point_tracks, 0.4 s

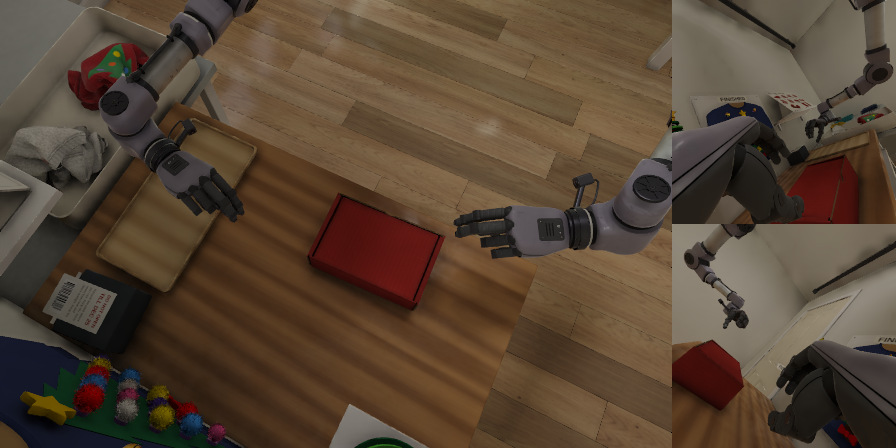R -190 -24 825, 54 74 41, 53 8 -84, 30, tips 15 24 124, 23 70 125, 5 70 126, -11 40 66, -27 38 59. L 229 9 763, -68 17 71, 73 11 68, 51, tips 15 -14 124, 24 -80 125, 5 -80 125, -11 -40 66, -27 -38 59. Base. Camera 890, -3 -34 -94
0: (184.4, 156.5, 0.776)
1: (224.7, 208.9, 0.846)
2: (234.2, 210.4, 0.804)
3: (0.015, 0.024, 0.124)
4: (0.023, 0.070, 0.125)
5: (0.005, 0.070, 0.126)
6: (-0.011, 0.040, 0.066)
7: (-0.027, 0.038, 0.059)
10: (545.6, 215.3, 0.677)
11: (483.6, 230.2, 0.787)
12: (461.0, 226.0, 0.739)
13: (0.015, -0.014, 0.124)
14: (0.024, -0.080, 0.125)
15: (0.005, -0.080, 0.125)
16: (-0.011, -0.040, 0.066)
17: (-0.027, -0.038, 0.059)
base: (0.000, 0.000, 0.000)

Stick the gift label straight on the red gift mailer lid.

0: (173.1, 144.5, 0.790)
1: (213.1, 199.1, 0.854)
2: (220.6, 199.5, 0.811)
4: (0.023, 0.069, 0.125)
5: (0.005, 0.069, 0.126)
6: (-0.011, 0.040, 0.067)
10: (545.4, 215.1, 0.678)
11: (483.5, 230.1, 0.787)
12: (460.9, 225.9, 0.739)
14: (0.023, -0.081, 0.125)
base: (0.000, 0.000, 0.001)
